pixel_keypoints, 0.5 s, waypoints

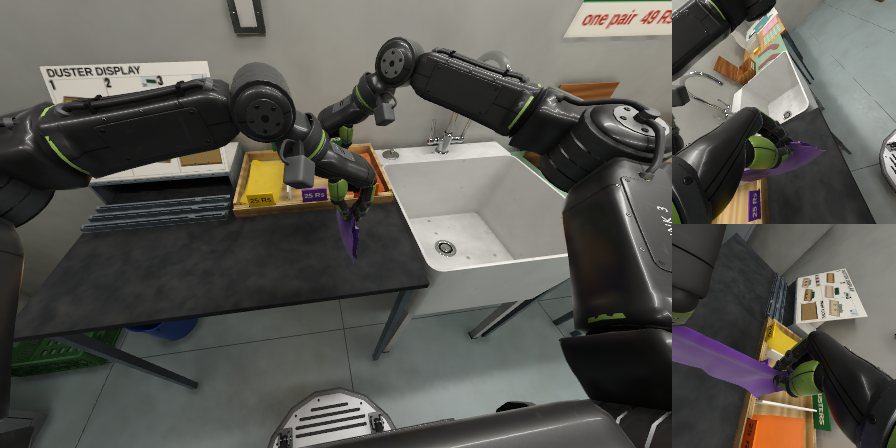R -6 -157 541, -2 52 85, -99 -12 5, 0, tips 16 37 125, 25 47 125, 3 46 125, -10 43 56, -22 42 51. L 24 -19 417, 1 65 76, -96 22 -18, 0, tips 17 -43 125, 22 -58 126, 6 -51 128, -9 -41 58, -21 -40 52. Base. Head -8 47. Camera 507, 0 -68 -73

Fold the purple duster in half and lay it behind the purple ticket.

R497325495t502519493i495492497m502493496r500499500l501500500 L516395494507486495518482495t500483493i499506498m498513493r500500500l500500500 B530499514
